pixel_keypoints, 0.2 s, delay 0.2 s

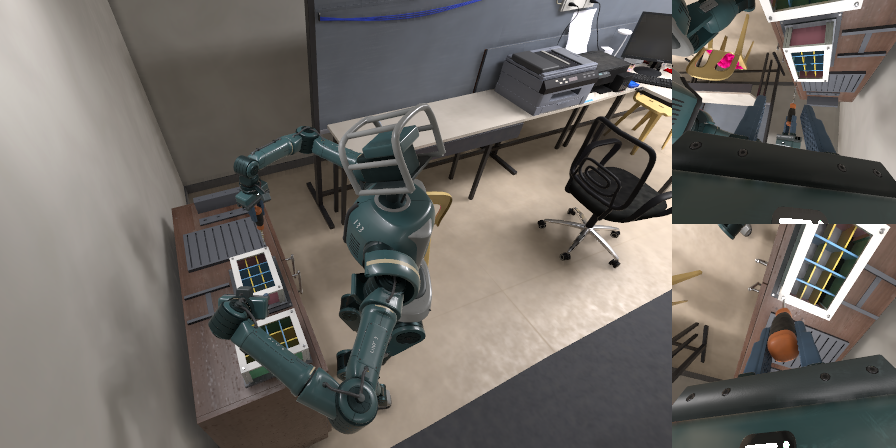R -276 -31 1262, 1 70 71, -54 61 -59, 29. L -214 194 944, 4 -2 100, -100 -4 4, 46. Base. Camera 1975, -1 -69 -72

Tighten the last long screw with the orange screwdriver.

R415450506422485500422491511 L405625500 B500500500
